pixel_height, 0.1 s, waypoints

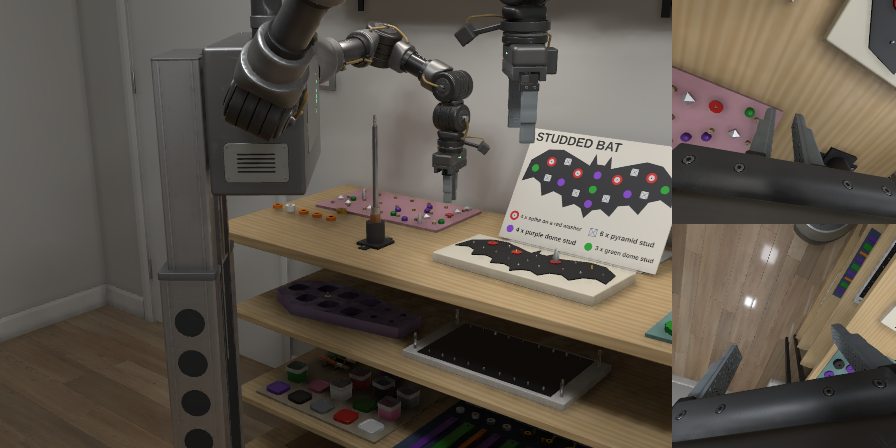R 266 229 1217, 0 100 0, 6 0 100, 110. L 285 576 2107, 0 100 0, -49 0 -87, 21. Base. Camera 679, -1 29 96, 100 2 0

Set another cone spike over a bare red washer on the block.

R520126450500500500500 L435191102500473500500 B500500500
